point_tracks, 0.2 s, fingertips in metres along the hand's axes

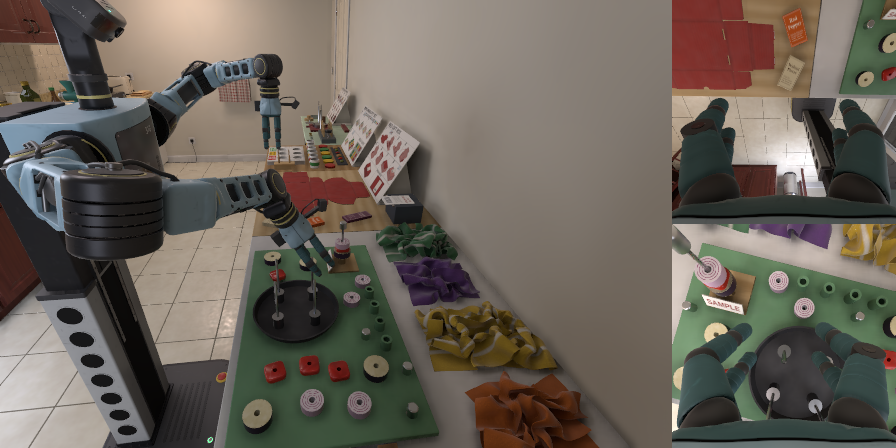R -44 79 772, 45 67 59, 39 45 -80, 65, tips 19 -41 131, 19 41 131, -19 41 131, -19 -41 131. L -210 -280 1071, -3 88 48, 14 48 -87, 112, tips 19 66 131, 19 -66 131, -19 -66 131, -19 66 131. Base. Camera 1444, 2 -88 -48
0: (290.2, 222.4, 0.701)
1: (310.8, 246.9, 0.806)
2: (323.0, 266.0, 0.737)
3 thumb: (0.019, -0.041, 0.131)
4 index: (0.019, 0.041, 0.131)
5 middle: (-0.019, 0.041, 0.131)
6 ring: (-0.019, -0.041, 0.131)
10: (269.4, 100.7, 1.013)
11: (271.3, 144.1, 1.014)
12: (272.5, 134.2, 1.128)
13 thumb: (0.019, 0.066, 0.131)
14 index: (0.019, -0.066, 0.131)
15 middle: (-0.019, -0.066, 0.131)
16 ring: (-0.019, 0.066, 0.131)
base: (0.000, 0.000, 0.000)

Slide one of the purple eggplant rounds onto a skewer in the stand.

0: (289.0, 204.4, 0.682)
1: (310.2, 232.0, 0.787)
2: (322.7, 250.1, 0.718)
4 index: (0.019, 0.040, 0.132)
5 middle: (-0.019, 0.040, 0.132)
6 ring: (-0.019, -0.041, 0.132)
10: (269.3, 100.6, 1.013)
11: (271.2, 144.1, 1.014)
12: (272.5, 134.1, 1.128)
